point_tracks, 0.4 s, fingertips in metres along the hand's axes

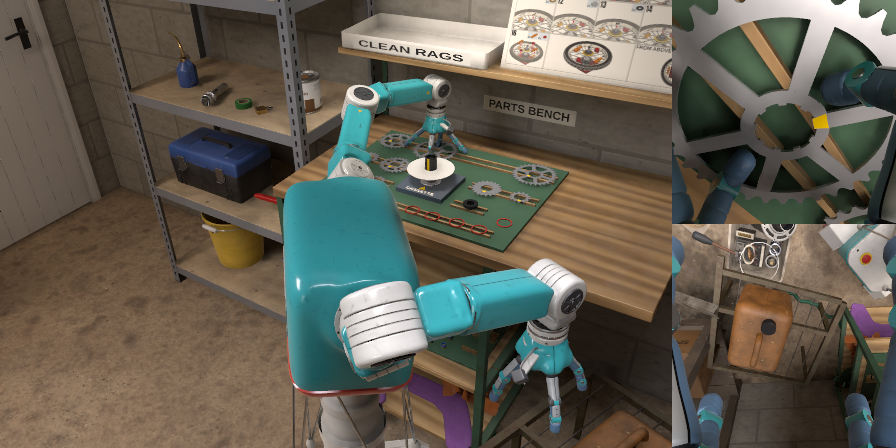R 331 271 1040, 7 83 55, -9 -54 84, 126, tips 0 -73 123, 72 0 123, 0 72 123, -72 0 123. L 319 -235 2037, 7 83 55, -39 53 -75, 56, tips 0 35 115, 96 0 109, 0 -35 115, -97 0 108. Base. Camera 1824, -7 -83 -55
0: (545.4, 334.9, 0.975)
1: (554.3, 425.0, 0.979)
2: (522.5, 356.8, 1.101)
3 thumb: (0.000, -0.073, 0.123)
4 index: (0.072, 0.000, 0.123)
5 middle: (0.000, 0.072, 0.123)
6 ring: (-0.072, 0.000, 0.123)
10: (435.2, 115.1, 1.971)
11: (431.3, 155.0, 2.009)
12: (437.9, 144.4, 2.066)
13 thumb: (0.000, 0.035, 0.115)
14 index: (0.096, 0.000, 0.109)
15 middle: (0.000, -0.035, 0.115)
16 ring: (-0.097, 0.000, 0.108)
base: (0.000, 0.000, 0.000)

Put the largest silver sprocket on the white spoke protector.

0: (545.4, 335.0, 0.975)
1: (554.4, 425.0, 0.979)
2: (522.5, 356.8, 1.101)
10: (435.2, 115.0, 1.971)
11: (431.8, 154.1, 2.013)
12: (437.3, 145.2, 2.061)
13 thumb: (0.000, 0.030, 0.111)
14 index: (0.097, 0.000, 0.109)
15 middle: (0.000, -0.027, 0.112)
